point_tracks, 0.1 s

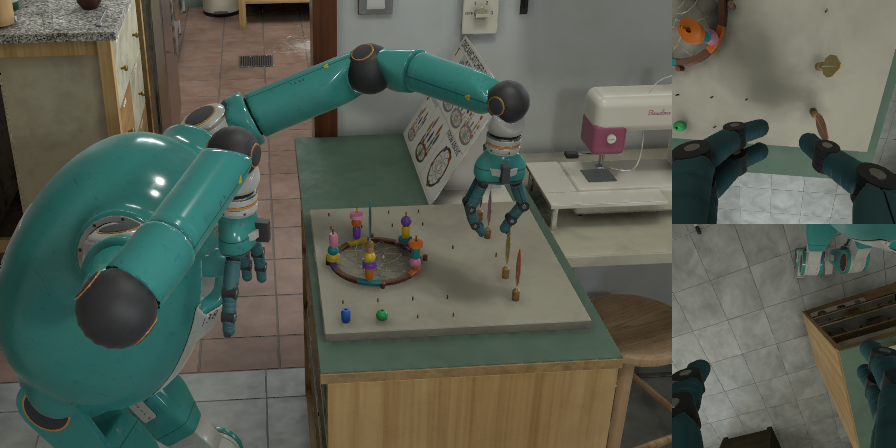R -138 109 1436, 1 88 47, 17 -46 87, 126, tips 0 -75 146, 12 74 147, -12 74 147. L 282 2 1749, -3 89 46, 100 -1 9, 26, tips 0 22 145, 12 -21 147, -12 -21 147. Base. Camera 1826, -1 -88 -47
0: (236.8, 225.3, 1.380)
1: (227.8, 324.7, 1.373)
2: (253.2, 272.0, 1.500)
3: (0.000, -0.075, 0.146)
4: (0.012, 0.074, 0.147)
5: (-0.012, 0.074, 0.147)
10: (499.5, 162.9, 1.694)
11: (504.7, 224.0, 1.752)
12: (479.3, 224.3, 1.747)
13: (0.000, 0.022, 0.145)
14: (0.012, -0.021, 0.147)
15: (-0.012, -0.021, 0.147)
base: (0.000, 0.000, 0.000)

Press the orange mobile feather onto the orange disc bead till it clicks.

0: (236.8, 225.4, 1.380)
1: (227.8, 324.8, 1.373)
2: (253.2, 272.0, 1.500)
10: (519.0, 173.6, 1.695)
11: (525.1, 234.1, 1.752)
12: (499.7, 234.9, 1.748)
13: (0.000, 0.022, 0.146)
14: (0.012, -0.022, 0.147)
15: (-0.012, -0.021, 0.146)
